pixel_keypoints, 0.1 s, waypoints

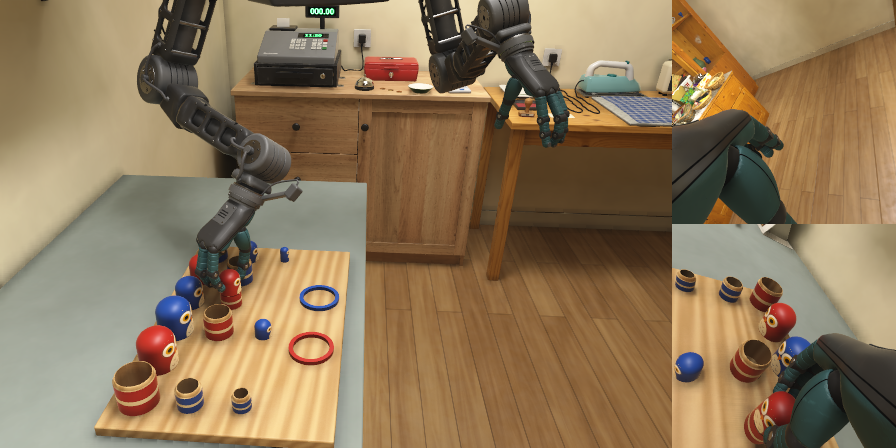R -192 97 947, -1 88 47, -72 32 -62, 30, tips 16 23 125, 24 68 126, 6 68 126, -10 43 56. L 346 -171 981, -1 89 47, -52 -40 75, 96, tips 15 12 123, 21 -106 124, 4 -106 125, -13 -107 122. Base. Camera 1405, 1 -89 -47

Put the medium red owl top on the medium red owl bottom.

R386490499401572495383584504t500501500i500499499m500500499r500500500 L697262500 B500500500
